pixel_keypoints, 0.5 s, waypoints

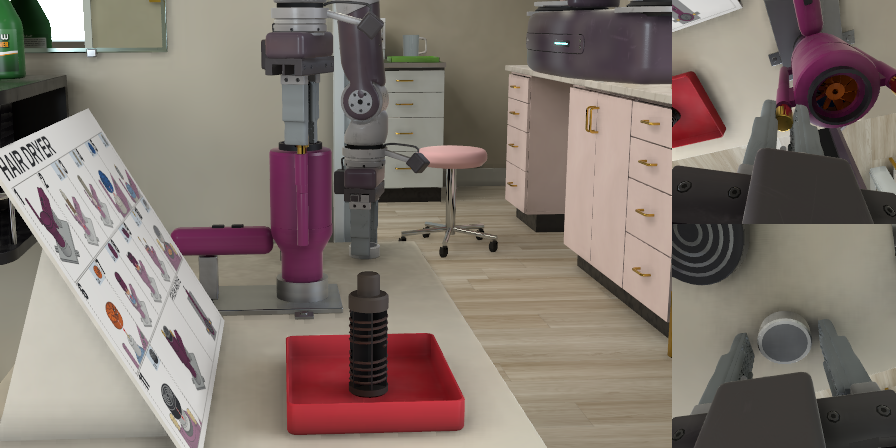R 45 29 1563, 0 98 20, 19 -20 96, 62. L -43 -110 1217, 0 98 20, 39 -19 90, 16. Base. Camera 361, 0 -98 -20

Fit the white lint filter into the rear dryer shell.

R528414500523535500531518500 L464216500473364487456365513 B500500500
